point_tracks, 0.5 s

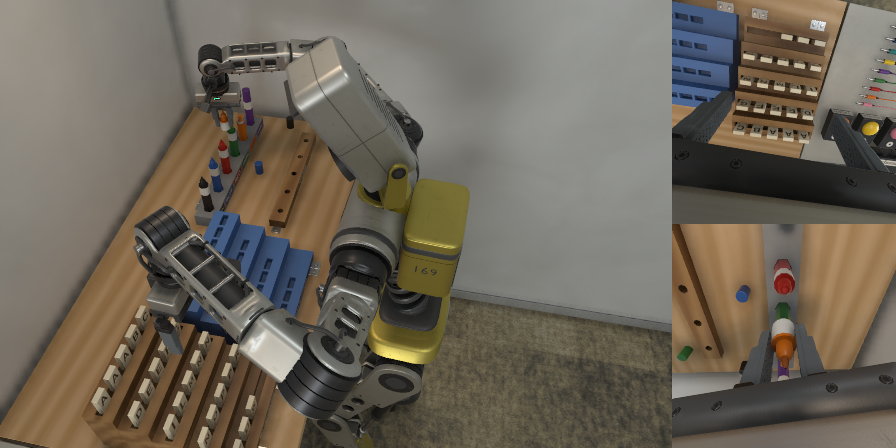R -306 -282 1559, 0 56 83, -100 2 -2, 25. L -238 152 936, 0 67 74, -26 72 -65, 110. Base. Camera 1159, 0 -67 -74
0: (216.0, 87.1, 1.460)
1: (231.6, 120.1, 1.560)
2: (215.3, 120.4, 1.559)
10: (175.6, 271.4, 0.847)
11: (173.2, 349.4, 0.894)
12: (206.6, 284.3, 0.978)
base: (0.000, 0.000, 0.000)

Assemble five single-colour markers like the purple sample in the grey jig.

0: (233.8, 73.6, 1.561)
1: (239.9, 105.0, 1.662)
2: (233.6, 107.3, 1.655)
